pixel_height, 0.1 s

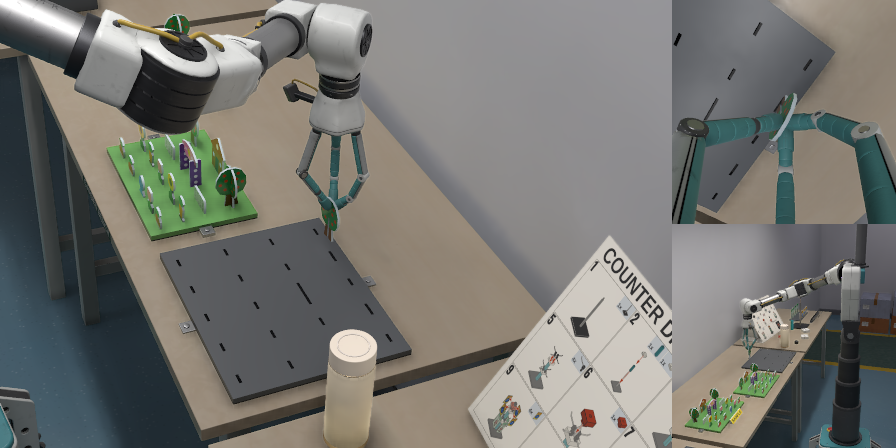R 49 1025 1411, 0 100 0, 88 0 47, 0, tips 0 -7 199, 4 4 199, -3 4 199. Base. Camera 1124, 3 60 80, 100 -5 0

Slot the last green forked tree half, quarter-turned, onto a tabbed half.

R314173127500478500546t500528487i466479479m531479481
